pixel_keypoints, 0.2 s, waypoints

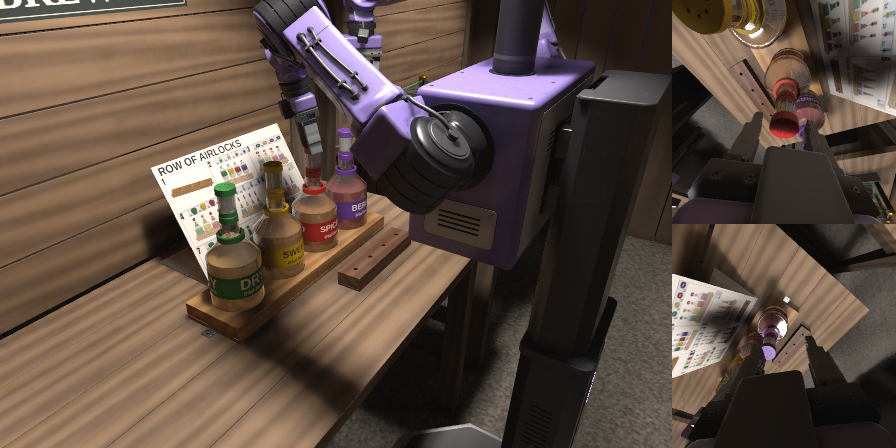R 62 -350 1275, 1 89 47, 98 -10 17, 59. L -57 -183 1154, 21 83 51, -33 -43 84, 59. Base. Camera 671, -1 -89 -46

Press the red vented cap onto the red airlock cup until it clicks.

R524219501 L461298497470367497479381497 B500500500
